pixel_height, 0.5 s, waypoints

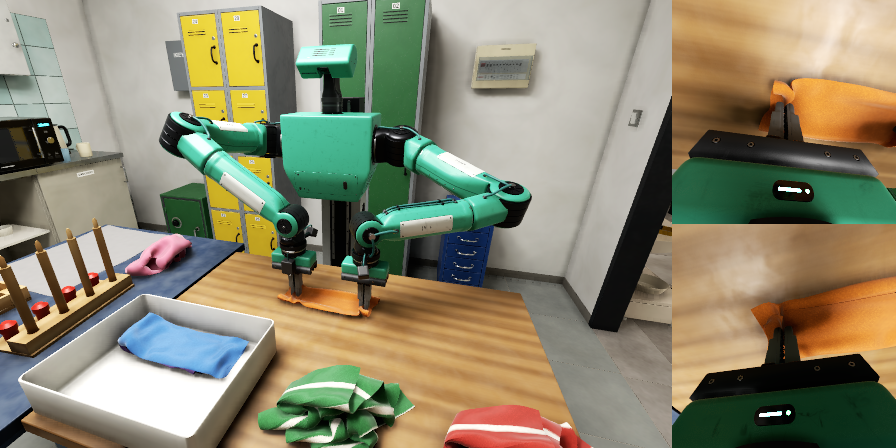R -112 501 744, 0 100 0, 95 0 -31, 3. L 71 501 685, 0 100 -1, -95 1 32, 3. Base. Camera 516, 0 38 93, 100 0 0

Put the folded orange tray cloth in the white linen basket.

R295288019500500499501 L364301020501500501498 B500500500
